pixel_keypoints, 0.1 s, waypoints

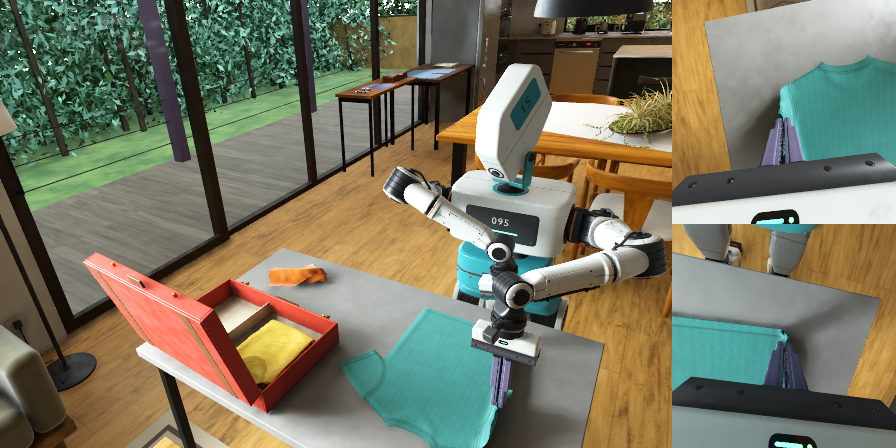R 482 297 1241, 24 91 33, 80 1 -60, 4. L 352 379 981, 0 96 29, -83 -16 54, 4. Base. Camera 1672, -7 -89 -45

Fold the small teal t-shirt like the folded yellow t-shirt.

R661599508663655506675656501 L649669517637738517651745513 B500500500
